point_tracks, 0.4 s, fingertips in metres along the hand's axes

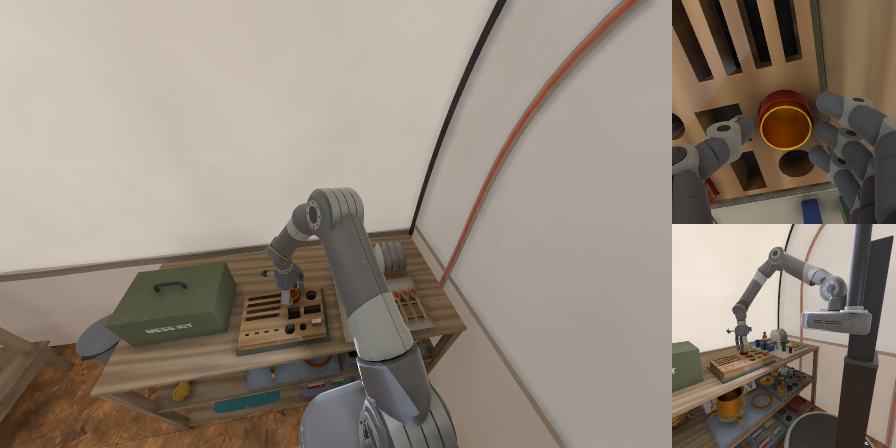R -191 302 982, 3 75 66, 10 -66 74, 59, tips 0 -42 176, 30 39 178, 0 41 178, -30 39 178. Base. Camera 960, 0 -76 -64
0: (286.7, 275.6, 0.903)
1: (289.1, 300.1, 0.953)
2: (293.5, 283.9, 1.012)
3 thumb: (0.000, -0.042, 0.176)
4 index: (0.030, 0.039, 0.178)
5 middle: (0.000, 0.041, 0.178)
6 ring: (-0.030, 0.039, 0.178)
base: (0.000, 0.000, 0.000)

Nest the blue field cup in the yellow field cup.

0: (288.4, 268.9, 0.891)
1: (290.8, 293.8, 0.942)
2: (295.1, 278.2, 0.999)
3 thumb: (0.000, -0.040, 0.175)
4 index: (0.030, 0.039, 0.177)
5 middle: (0.000, 0.039, 0.178)
6 ring: (-0.030, 0.039, 0.177)
